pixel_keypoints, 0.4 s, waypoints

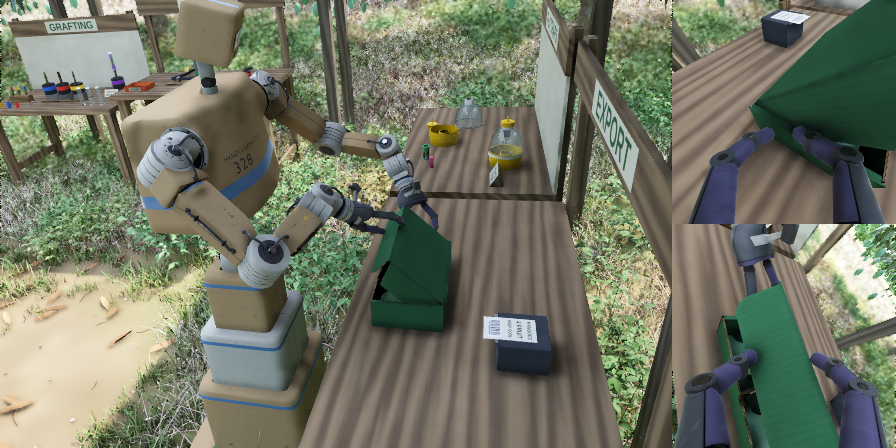R 147 8 1458, 80 29 53, 60 -28 -75, 62, tips 0 -39 146, 0 39 147. L 267 26 1592, 33 87 -35, -93 25 -27, 21, tips 0 19 146, 0 -19 147. Base. Camera 921, -9 -87 -49

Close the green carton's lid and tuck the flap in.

R524498506545523510568513506t500499500 L573461500582516500596509501t500502501i500500500 B500500500
